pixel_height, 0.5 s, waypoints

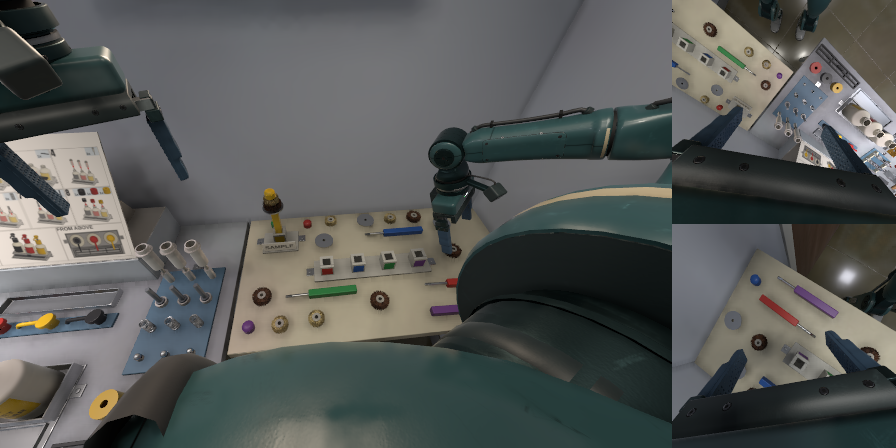R 284 434 382, 35 92 -17, -61 9 -79, 110. L -242 173 223, 0 100 0, -85 0 -52, 110. Base. Head -31 47. Camera 622, 0 73 68, 100 0 0

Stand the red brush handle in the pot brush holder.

R470262123483480491500 L120183448 B500500500
